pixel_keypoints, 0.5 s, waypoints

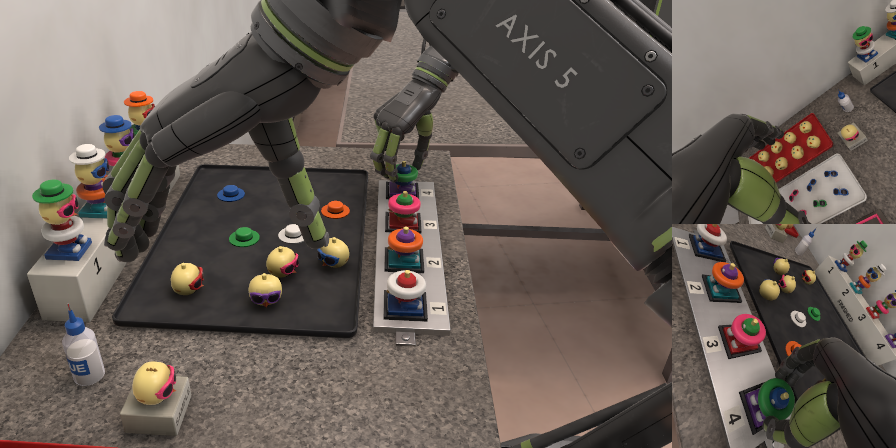R 112 -93 1028, 0 84 54, -81 31 -50, 42, tips 15 18 124, 24 75 126, 6 75 125, -10 42 56, -22 42 51. L -73 3 420, 0 84 54, 100 4 -7, 96, tips 15 12 123, 21 -106 124, 4 -106 125, -13 -107 122, -28 -104 102. Base. Camera 530, 0 -84 -54

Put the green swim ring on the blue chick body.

R570312501581407502551424500t500496500i500504500m500503500r500499500l500500500 L372242501478509500309500500 B500500500
